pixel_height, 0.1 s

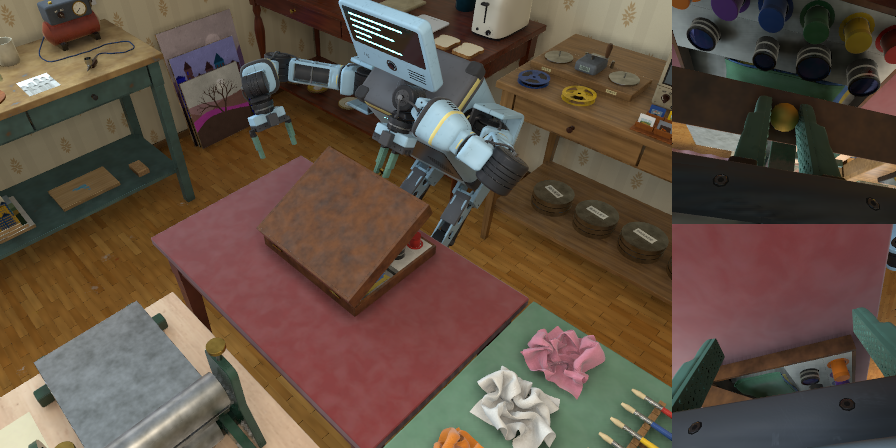R -230 999 1473, 26 90 -34, 79 0 61, 110. L 89 917 1220, -35 88 -32, 68 1 -73, 22. Base. Camera 1126, -3 67 74, 100 4 0

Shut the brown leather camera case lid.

R277147127 L383172199502501499493 B500500500
